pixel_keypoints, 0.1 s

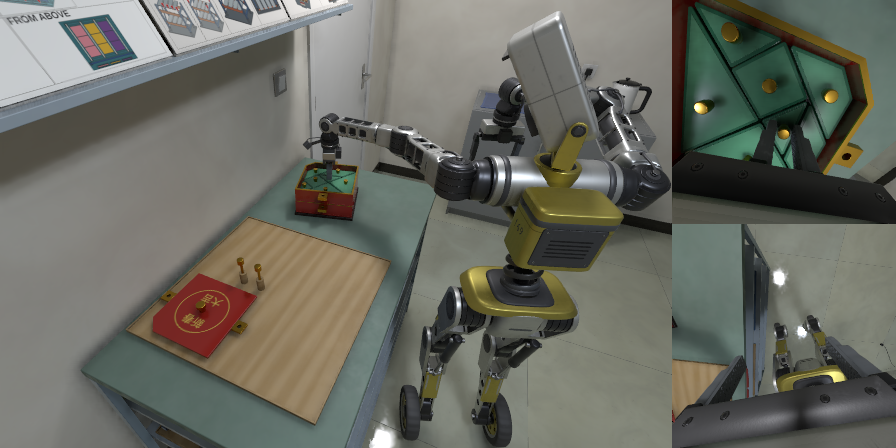R 479 -196 1085, -2 78 62, 100 5 -4, 110. L -26 -195 1385, -2 79 62, 2 -62 79, 21. Base. Camera 1664, 2 -78 -62

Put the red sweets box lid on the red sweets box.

L493383500493420503492430496 B500500500
